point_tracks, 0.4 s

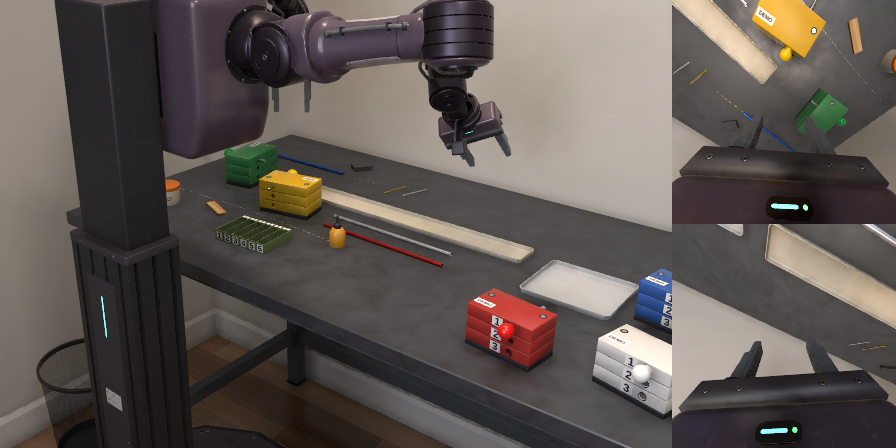R 297 -136 1592, 48 50 72, -88 24 42, 63. L -102 -271 1881, 0 92 40, -100 -1 1, 59. Base. Camera 1502, 1 -92 -40
0: (464.7, 117.0, 1.505)
1: (507.7, 147.4, 1.574)
2: (467.1, 159.0, 1.609)
10: (289.9, 53.3, 1.834)
11: (273.7, 105.2, 1.882)
12: (308.0, 105.5, 1.881)
base: (0.000, 0.000, 0.000)

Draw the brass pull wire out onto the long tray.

0: (451.7, 122.1, 1.547)
1: (492.4, 135.4, 1.629)
2: (461.4, 151.6, 1.658)
10: (281.2, 55.8, 1.900)
11: (267.6, 106.8, 1.941)
12: (297.0, 105.1, 1.956)
